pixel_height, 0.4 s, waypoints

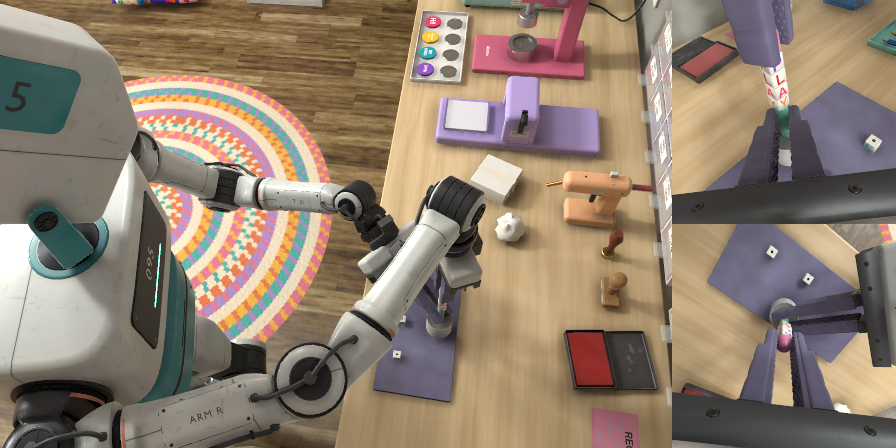R 102 945 469, 0 100 0, -27 -1 96, 15. L 102 1041 470, 56 51 -65, -75 0 -66, 11. Base. Camera 1111, -7 84 54, 100 9 0

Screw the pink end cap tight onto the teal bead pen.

R443289165500543500485 L440312069500501500489 B500500500
